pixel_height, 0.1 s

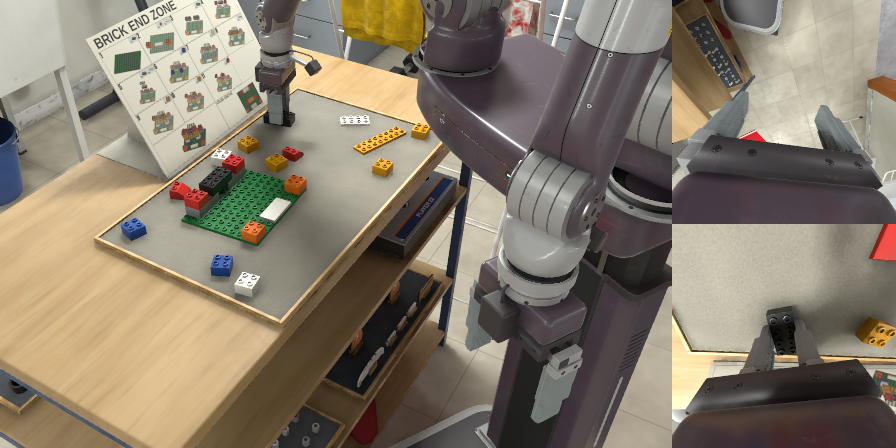R -115 803 1391, 0 100 -1, -29 -1 -96, 31. L 185 572 479, 0 100 0, 49 0 -87, 94. Base. Camera 832, 1 62 78, 100 -1 0

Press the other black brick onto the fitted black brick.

R278109041500498500490 L510369259
